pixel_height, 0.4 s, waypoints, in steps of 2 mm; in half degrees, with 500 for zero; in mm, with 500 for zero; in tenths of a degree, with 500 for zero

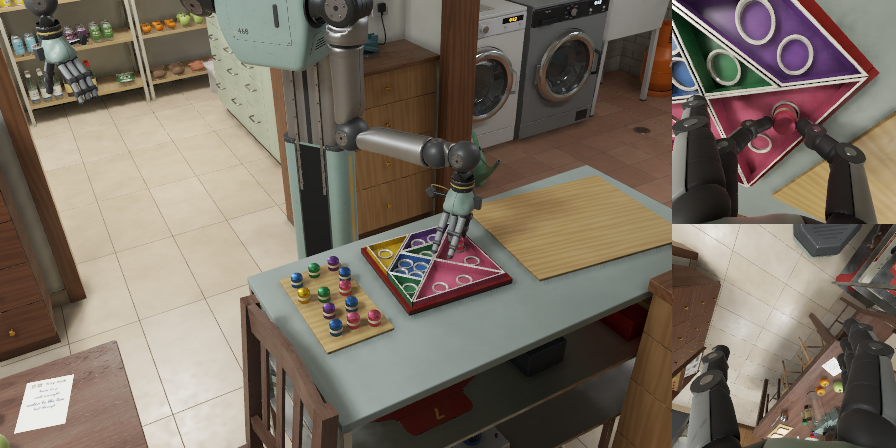R -735 564 1583, 0 100 0, 87 0 -49, 126, tips 0 -75 145, 23 74 147, 0 74 147, -23 74 147. L 270 948 1389, -2 100 -3, 58 4 82, 26, tips 0 23 145, 23 -89 140, 0 -21 146, -23 -93 137. Base. Camera 1817, -3 54 84, 100 6 0

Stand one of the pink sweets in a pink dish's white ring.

R067091627500500500500r500500500 L457235437499501500509t500506500i500502501m500494500r500500500 B500500500
